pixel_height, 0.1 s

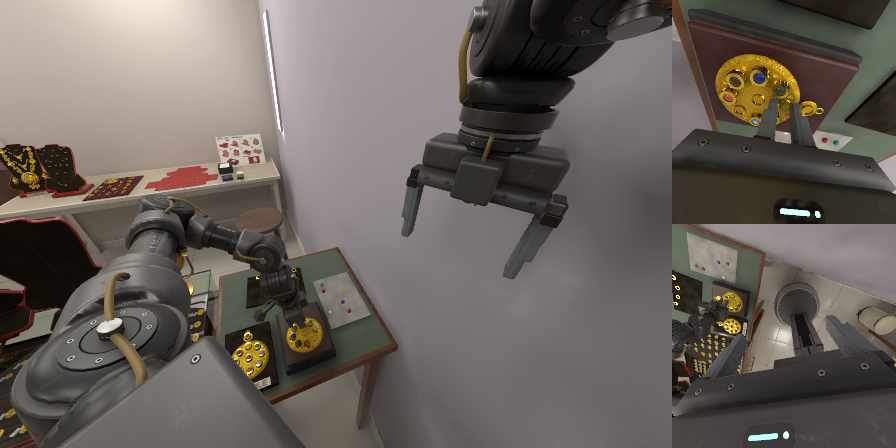R 147 176 216, 0 100 0, 78 0 -62, 110. L -110 650 413, 19 98 8, -36 0 93, 18. Base. Camera 715, 0 56 83, 100 0 0

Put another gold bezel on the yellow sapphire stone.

R454243538 L298317077500500500511 B500500500
